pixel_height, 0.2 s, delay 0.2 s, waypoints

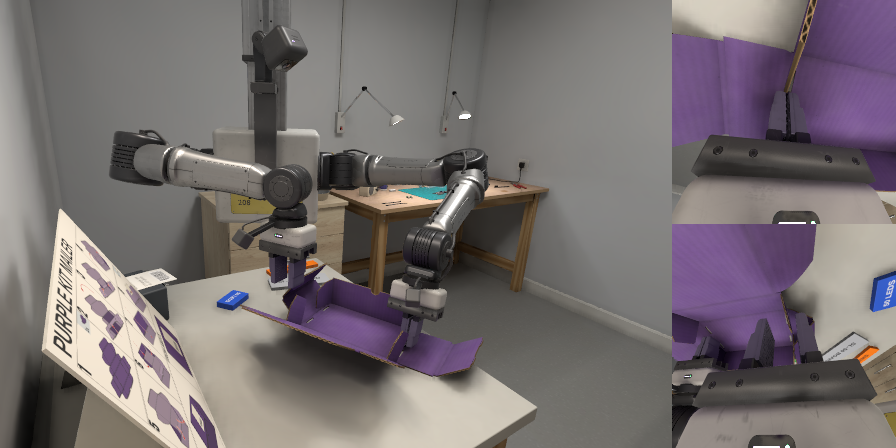R -78 313 682, 0 100 -4, -86 3 51, 30. L 158 415 652, -15 96 -24, -86 0 51, 2. Base. Camera 437, 1 29 96, 100 -4 0

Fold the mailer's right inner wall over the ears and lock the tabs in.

R239288135490500478471 L407342012498501502536 B500500500
